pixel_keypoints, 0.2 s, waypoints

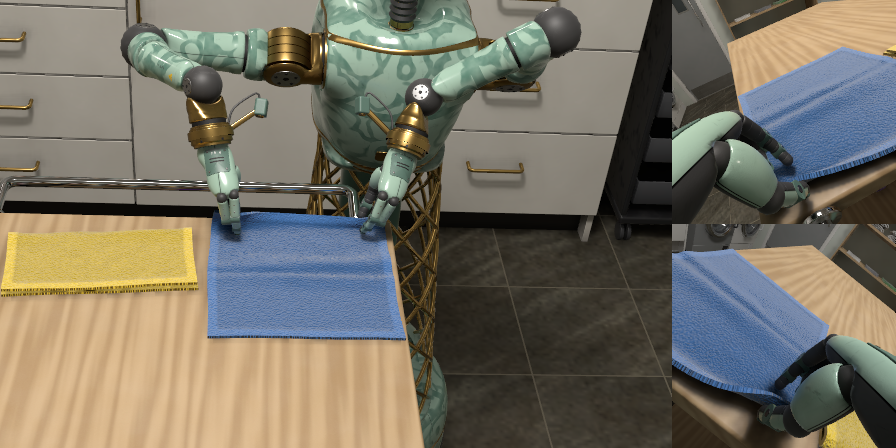R -145 -4 1628, 14 78 61, 9 61 -79, 12, tips 13 22 104, 13 56 105, 5 37 59. L 41 -5 1651, -48 72 50, -9 -61 79, 11, tips 13 -23 104, 13 -56 105, 6 -36 61. Camera 1869, 7 -80 -60

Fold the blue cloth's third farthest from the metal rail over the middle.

R384392501400482501401504499t499497500i499503500m500500502 L569403500526482501528504499t500503500i500496500m500500501
